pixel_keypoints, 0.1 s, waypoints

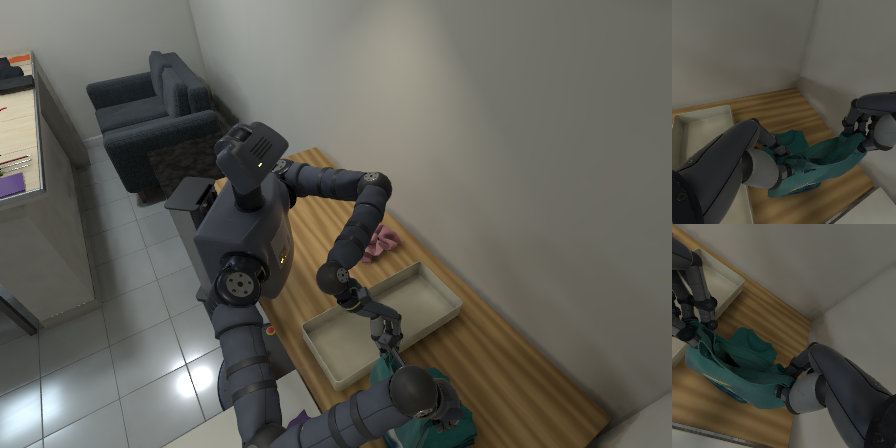R 178 380 741, -16 76 64, 90 -16 41, 1, tips 16 41 123, 17 58 125, 5 56 125, -12 50 121, -28 52 109. L 122 292 830, 15 99 7, -90 16 -41, 1, tips 15 -36 125, 21 -52 126, 9 -53 127, -12 -47 122, -28 -49 109. Base. Camera 1896, 0 -72 -69

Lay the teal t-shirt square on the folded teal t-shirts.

R608742515584785515590781512t504532482i503478490m500489495r500500500l500500500 L547622513551698515557695511t506459478i498523489m496515492r500499500l500500500 B501500500
